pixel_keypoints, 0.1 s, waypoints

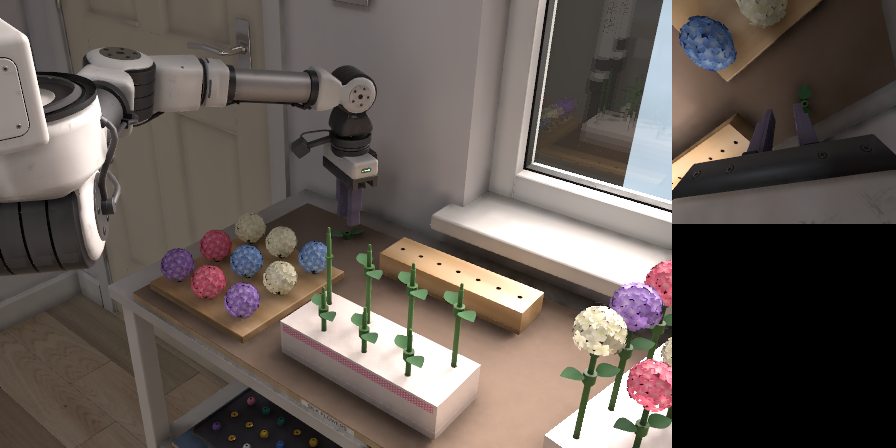R 22 -17 1224, -1 87 49, -45 -44 78, 27. Base. Camera 1408, 0 -88 -48

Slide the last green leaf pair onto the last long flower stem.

R512388525515489524506472525 B500500500
